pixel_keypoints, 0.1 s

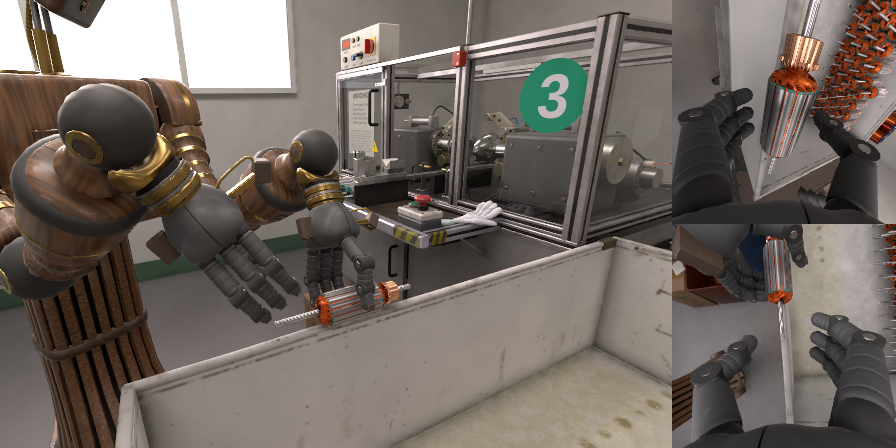R -87 74 451, 51 69 52, 45 30 -84, 62, tips 0 -41 145, 23 39 147, 0 39 147, -23 39 147. L 19 113 531, 23 96 -17, 50 -27 -82, 71, tips 0 45 145, 23 -43 147, 0 -44 147, -23 -44 147. Camera 1198, -3 -95 -30

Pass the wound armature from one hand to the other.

R402492530448566531470611550t500500500r500500500 L491484503528594500494605506t500500500i500500500m500500500r500500500
